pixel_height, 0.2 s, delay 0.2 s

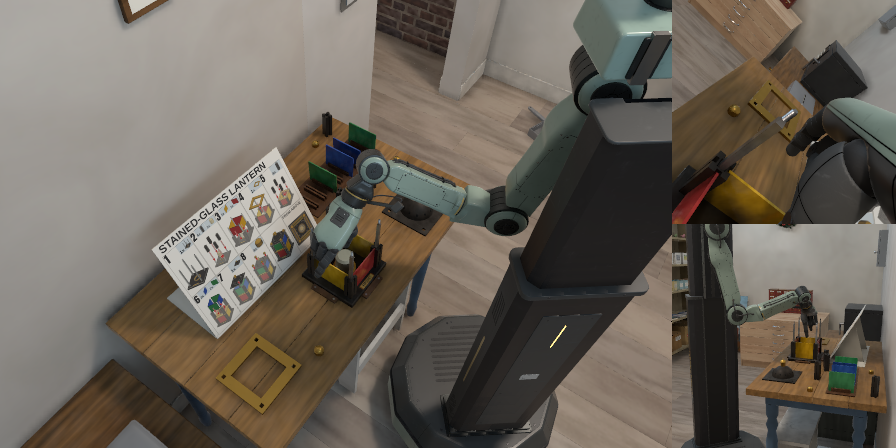R -3 1148 782, -16 99 2, -58 -8 -81, 70, tips 20 -5 149, 20 115 150, 8 53 89, -13 48 79. Base. Camera 1285, 0 79 61, 100 -1 0

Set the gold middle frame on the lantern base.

R331251162500500500476t500517499i499483495m500500500r500500499
